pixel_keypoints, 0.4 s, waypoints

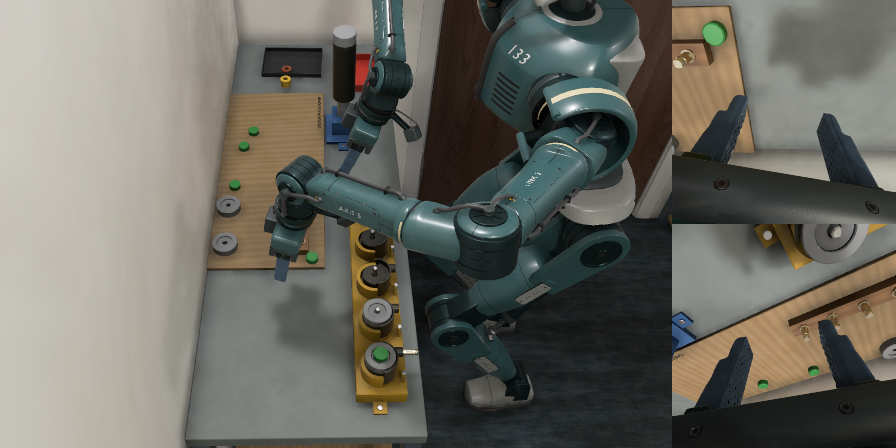R 27 -135 1333, -33 56 76, -22 73 -64, 58. L -87 62 1188, -16 62 77, -23 74 -64, 62. Base. Camera 1049, 0 -66 -75

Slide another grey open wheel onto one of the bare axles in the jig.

R534319516517363515509401515 L401453584386537579400489576 B500500500
